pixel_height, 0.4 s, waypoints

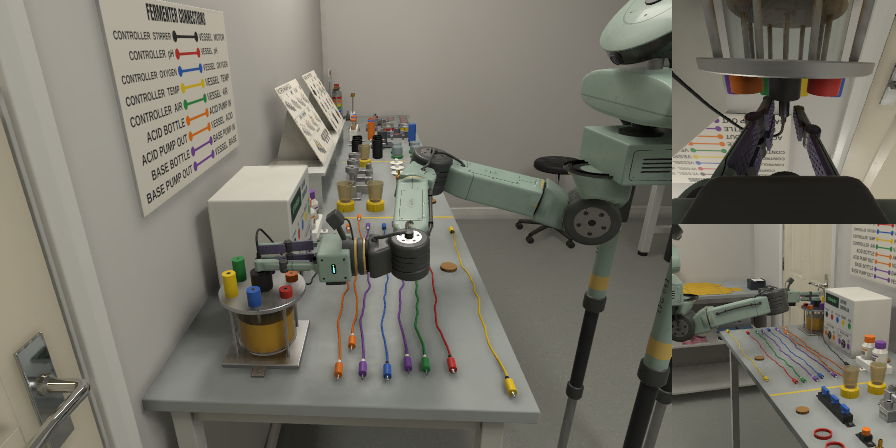R -133 348 708, -99 5 9, -9 2 -100, 24. Base. Camera 528, -1 37 93, 100 4 0

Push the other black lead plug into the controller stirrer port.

R296257184500500502500 B500500500
